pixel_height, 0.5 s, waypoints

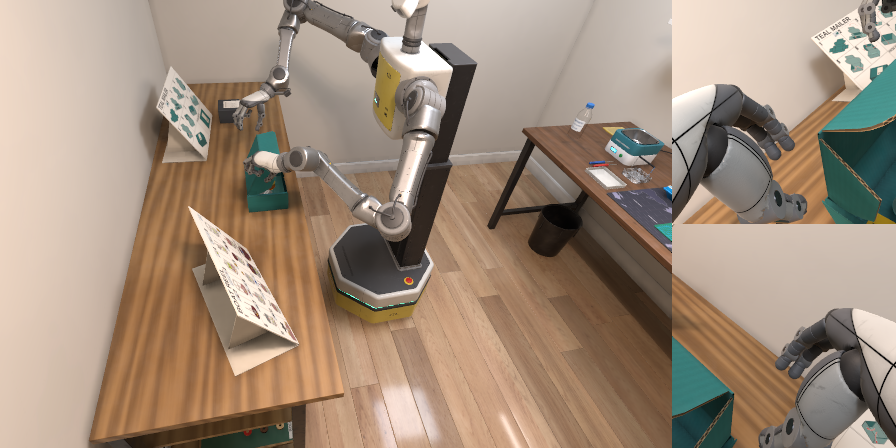R -300 790 1368, -18 92 -34, -79 -34 -52, 60, tips 12 13 134, 26 89 136, 7 89 136, -11 43 71. L -221 817 1093, -34 90 26, 88 41 -25, 45, tips 14 -20 134, 26 -81 135, 7 -81 135, -11 -43 72. Base. Camera 1022, 4 69 72, 100 -6 0

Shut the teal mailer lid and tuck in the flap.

R252129256538532465501t500500500i500500500m500500500r500500499 L272187151489544506501t500501500i500500500m500500500r500500499 B500499500
